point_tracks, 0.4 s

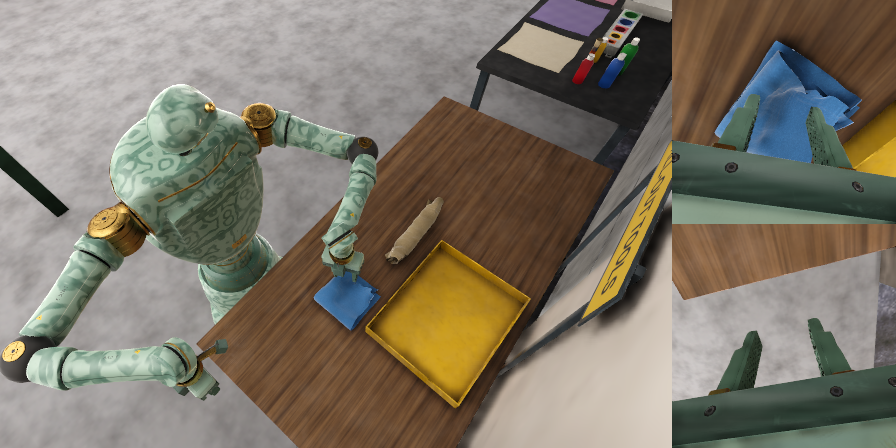R -317 389 931, 5 55 84, 77 52 -38, 48. L 29 154 1143, 9 57 82, 94 23 -27, 48. Base. Camera 1106, -5 -55 -83
0: (188.0, 370.4, 0.830)
1: (197.6, 372.0, 0.944)
2: (215.2, 390.8, 0.918)
10: (341.4, 254.1, 1.045)
11: (355.3, 277.0, 1.134)
12: (334.0, 271.0, 1.152)
base: (0.000, 0.000, 0.000)

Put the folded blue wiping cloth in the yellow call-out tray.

0: (188.0, 370.5, 0.830)
1: (197.6, 372.1, 0.944)
2: (215.2, 390.9, 0.918)
10: (332.9, 255.2, 1.050)
11: (345.2, 282.4, 1.131)
12: (328.7, 269.6, 1.162)
